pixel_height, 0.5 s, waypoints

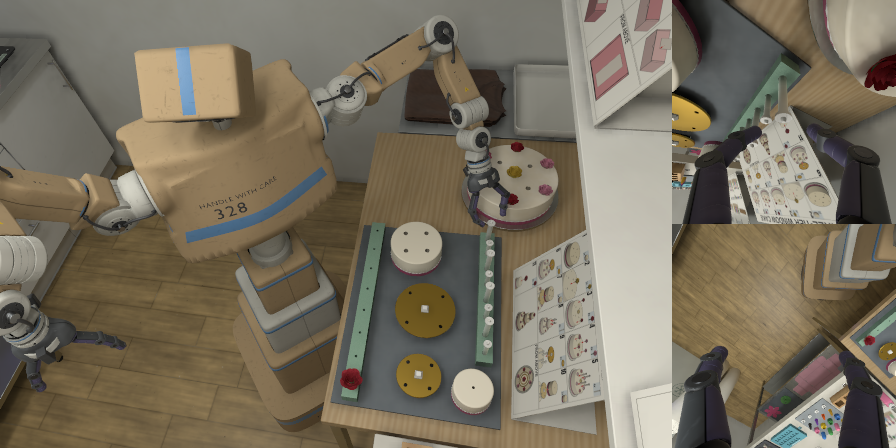R -555 836 328, 0 100 0, 88 0 48, 126, tips 0 -74 146, 0 74 147. L 306 1175 837, 23 85 -47, 89 0 45, 52, tips 0 35 146, 0 -34 146. Base. Camera 1322, -9 81 58, 99 11 0

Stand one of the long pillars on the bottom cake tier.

R079363486500500500500 L490219135500500500494t500495500i500504500 B500500499
